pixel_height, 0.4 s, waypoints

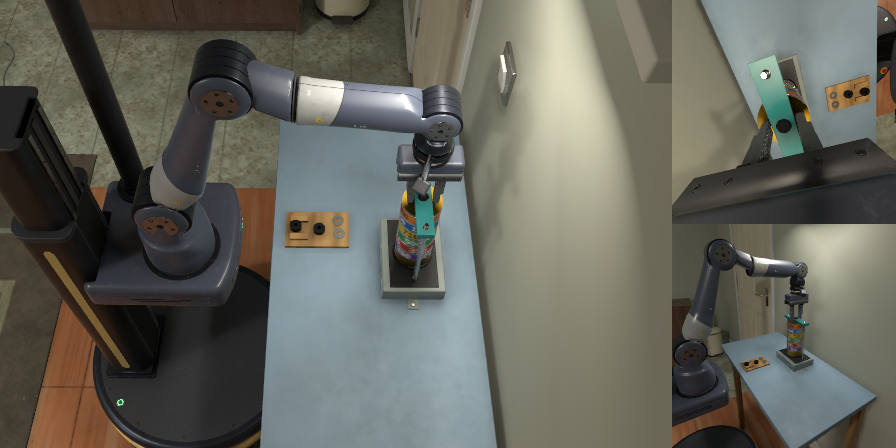R 170 1031 722, 0 100 0, -100 0 1, 37. Base. Camera 1284, 1 84 54, 100 -1 0

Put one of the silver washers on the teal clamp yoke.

R423192259500500500505 B500500500
